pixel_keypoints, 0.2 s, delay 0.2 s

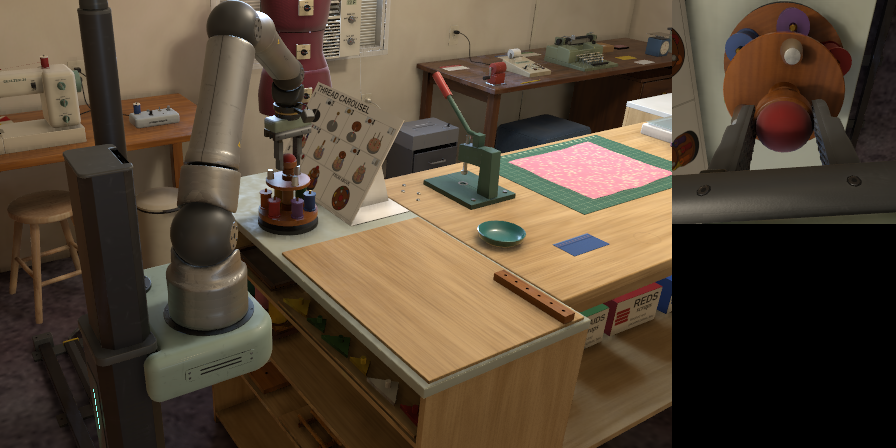R -119 -153 1726, -3 90 44, -76 27 -60, 42. Base. Camera 786, 3 -90 -44

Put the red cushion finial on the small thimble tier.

R451338499463402502439412497 B500500500
